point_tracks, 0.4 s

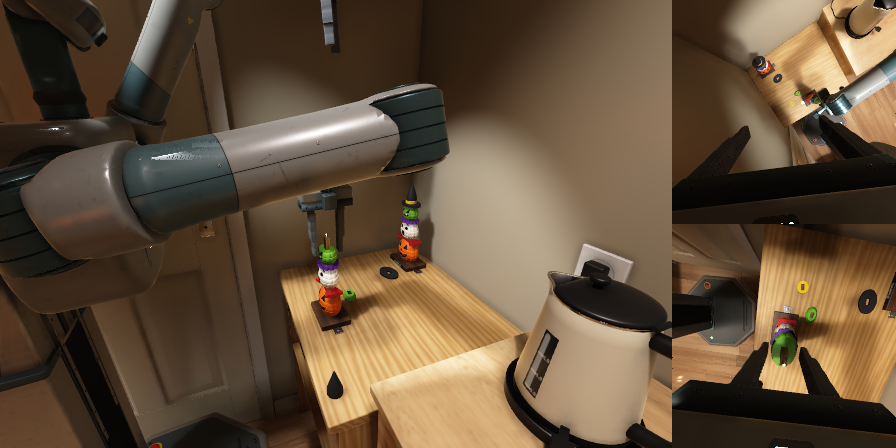R -23 64 796, 3 92 38, 94 -15 30, 57. L -8 -471 794, 10 92 37, -9 38 -92, 128. Base. Camera 577, -3 -92 -38
0: (324.4, 204.2, 0.750)
1: (312.3, 250.0, 0.784)
2: (340.0, 244.9, 0.807)
10: (326.9, -11.7, 0.749)
11: (329.0, 38.5, 0.726)
12: (334.7, 47.9, 0.862)
base: (0.000, 0.000, 0.000)

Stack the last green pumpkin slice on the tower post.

0: (323.3, 192.7, 0.783)
1: (311.7, 236.6, 0.821)
2: (338.2, 231.9, 0.843)
10: (327.1, -11.8, 0.749)
11: (329.1, 38.4, 0.725)
12: (334.7, 47.9, 0.861)
